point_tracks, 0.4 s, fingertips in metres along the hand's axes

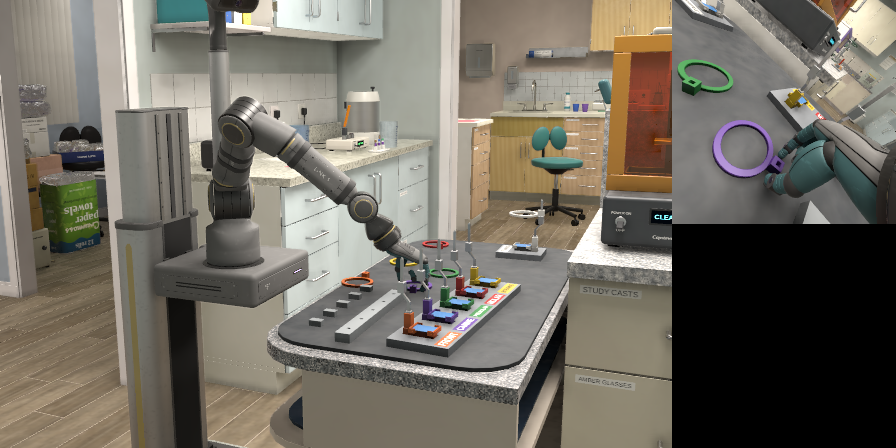R 172 139 1655, 5 94 34, 97 3 -23, 15, tips 13 20 104, 13 59 106, 5 37 63. Base. Camera 481, -1 -98 -19
0: (411.7, 235.1, 1.614)
1: (404.6, 285.2, 1.659)
2: (420.4, 286.0, 1.651)
3 thumb: (0.013, 0.020, 0.104)
4 index: (0.013, 0.059, 0.106)
5 middle: (0.005, 0.037, 0.063)
base: (0.000, 0.000, 0.000)

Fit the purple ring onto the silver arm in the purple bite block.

0: (411.8, 235.1, 1.614)
1: (406.3, 285.4, 1.658)
2: (418.7, 286.0, 1.652)
3 thumb: (0.013, 0.025, 0.104)
4 index: (0.013, 0.052, 0.106)
